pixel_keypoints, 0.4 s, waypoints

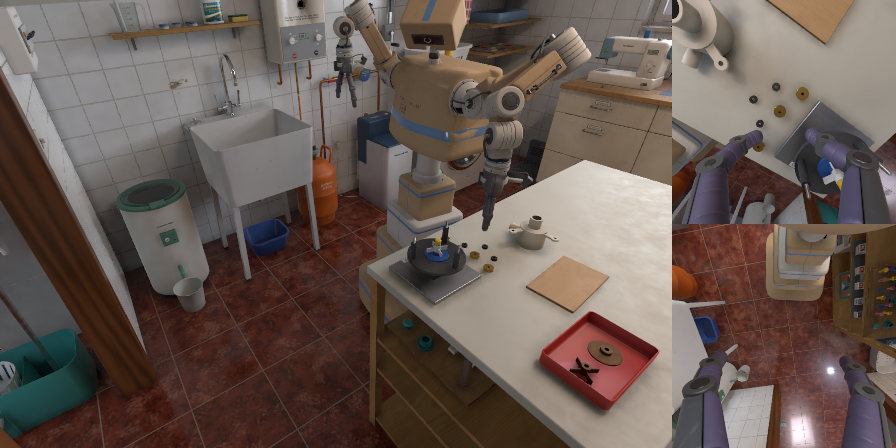R 37 -465 1378, 5 83 55, 39 49 -78, 126, tips 0 -74 146, 0 74 147. L 406 -14 1008, 4 84 54, -32 53 -79, 49, tips 0 33 146, 0 -32 147. Base. Camera 702, -5 -84 -55

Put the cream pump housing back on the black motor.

R508261500501306500517319500 L689425540688492535670473541t500500500i500500500 B499500500
